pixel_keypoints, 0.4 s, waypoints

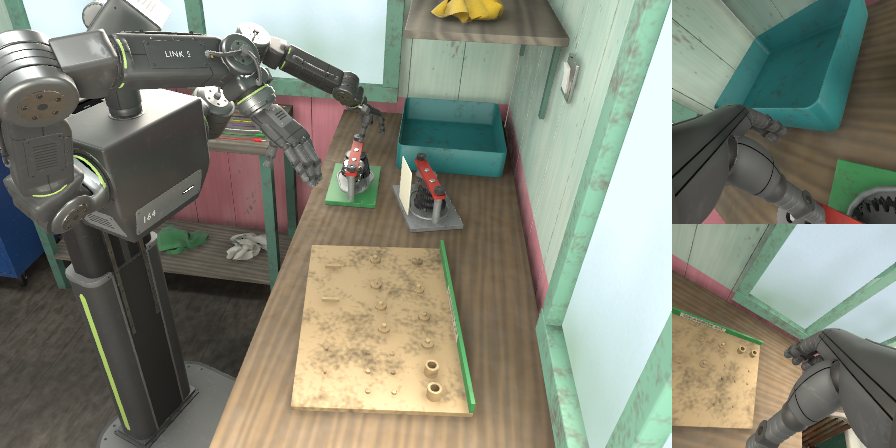R -76 -93 944, -1 82 57, 88 28 -38, 81, tips 13 -10 103, 18 89 104, 3 90 105, -11 90 102, -24 88 86. L 110 -279 1717, 0 82 58, -76 38 -54, 80, tips 17 7 104, 20 -85 105, 5 -86 105, -8 -34 56, -18 -33 50. Base. Camera 883, 0 -82 -57

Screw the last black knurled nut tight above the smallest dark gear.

R453320500431408500481428500 L530307510516369508541354511t494501500i500500500m500500500r500500500l500500499 B500500500
